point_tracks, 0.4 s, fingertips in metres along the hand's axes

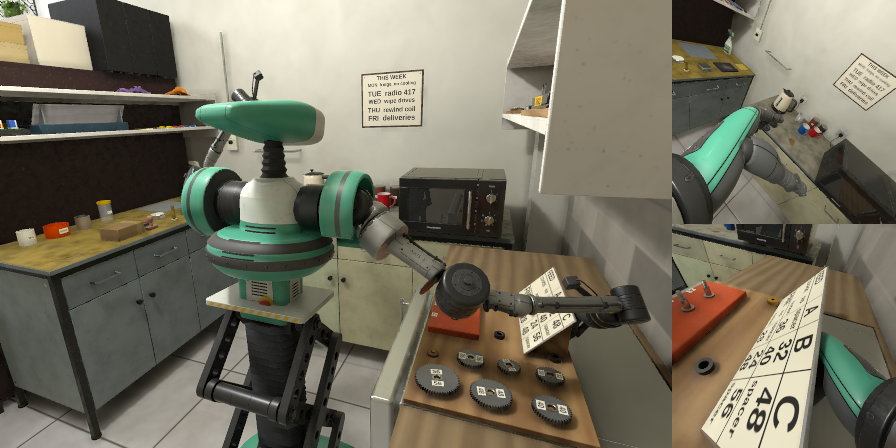R 533 280 907, -41 80 43, 37 -28 88, 36, tips 15 12 112, 15 82 112, 6 43 74, -10 40 66, -21 39 60. L -190 -379 1358, 80 24 55, 52 18 -83, 96, tips 15 12 123, 21 -106 124, 4 -106 125, -13 -107 122, -28 -104 102. Base. Camera 1409, -3 -96 -28
0: (583.1, 301.4, 0.855)
1: (550.8, 342.0, 0.883)
2: (547.5, 329.5, 0.932)
3 thumb: (0.015, 0.012, 0.112)
4 index: (0.015, 0.082, 0.112)
5 middle: (0.006, 0.043, 0.074)
6 ring: (-0.010, 0.040, 0.066)
7 little: (-0.021, 0.039, 0.060)
10: (254.4, 108.0, 1.292)
11: (290.6, 120.5, 1.310)
12: (278.0, 122.0, 1.406)
13 thumb: (0.015, 0.012, 0.123)
14 index: (0.021, -0.106, 0.124)
15 middle: (0.004, -0.106, 0.125)
16 ring: (-0.013, -0.107, 0.122)
17 little: (-0.028, -0.104, 0.102)
base: (0.000, 0.000, 0.000)

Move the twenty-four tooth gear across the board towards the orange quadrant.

0: (581.1, 305.2, 0.860)
1: (545.0, 342.8, 0.889)
2: (542.1, 330.4, 0.938)
3 thumb: (0.015, 0.012, 0.111)
5 middle: (0.006, 0.044, 0.074)
10: (254.3, 108.0, 1.292)
11: (290.5, 120.5, 1.310)
12: (277.9, 122.0, 1.407)
